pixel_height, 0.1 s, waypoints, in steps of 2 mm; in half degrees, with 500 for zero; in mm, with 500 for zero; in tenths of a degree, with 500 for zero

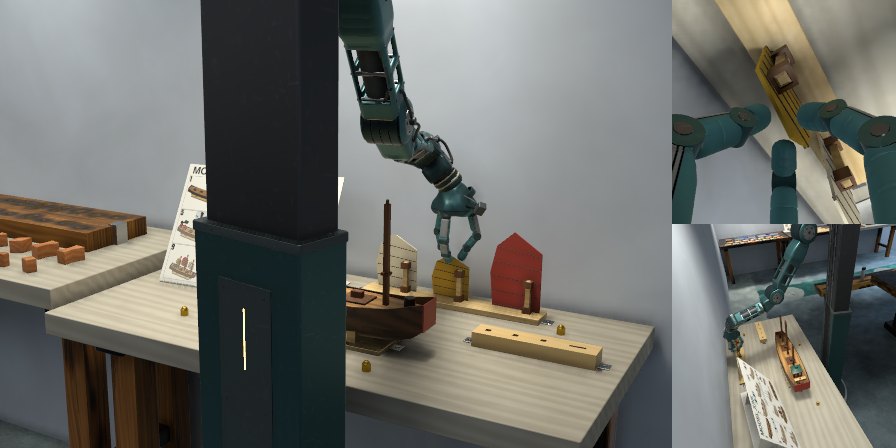R 259 522 1865, 0 100 -1, -100 0 0, 22, tips 0 -19 152, 17 10 153, -17 10 153. Base. Camera 1377, 0 24 97, 100 0 0

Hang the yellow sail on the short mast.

R451263416501498500499i500500500m500500500 B500500500
